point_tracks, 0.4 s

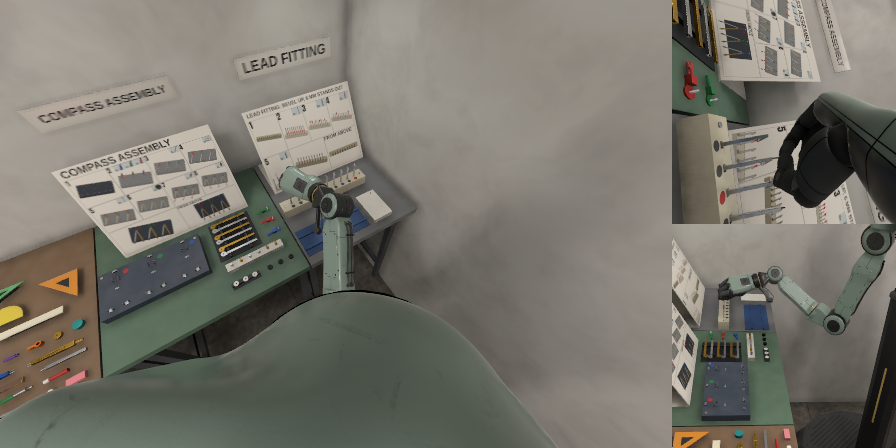R -138 -143 837, -10 -28 96, -89 -40 -21, 0, tips 21 49 129, 25 62 130, 8 53 81, -14 50 72. Base. Head 14 56. Camera 1531, 0 -56 -83
0: (292.8, 186.3, 0.722)
1: (297.9, 183.0, 0.839)
2: (292.5, 180.4, 0.835)
3: (0.021, 0.049, 0.129)
4: (0.025, 0.062, 0.130)
5: (0.008, 0.053, 0.081)
6: (-0.014, 0.050, 0.072)
base: (0.000, 0.000, 0.000)
head: (0.250, 0.980)

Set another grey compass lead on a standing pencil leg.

0: (293.3, 190.0, 0.725)
1: (297.9, 183.2, 0.839)
2: (292.4, 180.5, 0.834)
3: (0.022, 0.052, 0.128)
4: (0.026, 0.059, 0.129)
